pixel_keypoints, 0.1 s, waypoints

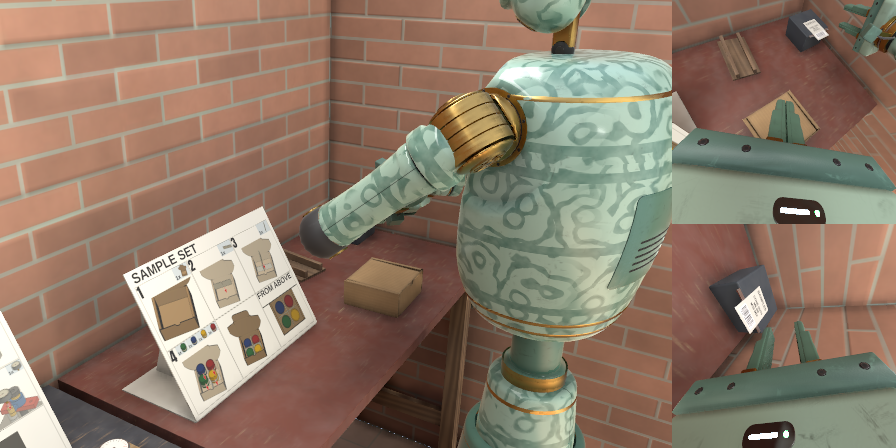R 154 -95 1907, -73 9 68, -30 -94 -19, 30. L 106 -14 1543, -21 32 92, 96 -9 25, 0. Base. Camera 784, 1 -93 -37

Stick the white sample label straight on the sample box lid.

R584448503553468502549444502 L558471503549496504538497502 B500500500
